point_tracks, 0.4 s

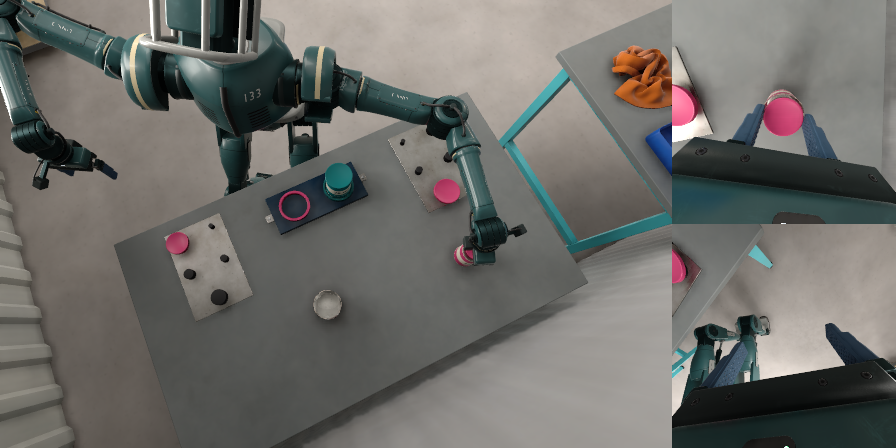R -670 -139 1046, 0 26 97, -100 -8 2, 110. L 390 71 1057, 21 25 95, 1 97 -25, 54. Base. Camera 1146, 0 -26 -97
0: (60.1, 153.2, 0.930)
1: (113.9, 173.9, 1.045)
2: (67.1, 170.2, 1.047)
10: (482.9, 239.7, 0.944)
11: (477.4, 261.8, 1.048)
12: (474.8, 235.6, 1.066)
base: (0.000, 0.000, 0.000)

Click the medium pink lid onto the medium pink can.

0: (60.1, 153.2, 0.930)
1: (113.8, 173.9, 1.045)
2: (67.1, 170.3, 1.047)
10: (481.6, 240.4, 0.952)
11: (476.0, 260.5, 1.058)
12: (473.8, 238.0, 1.074)
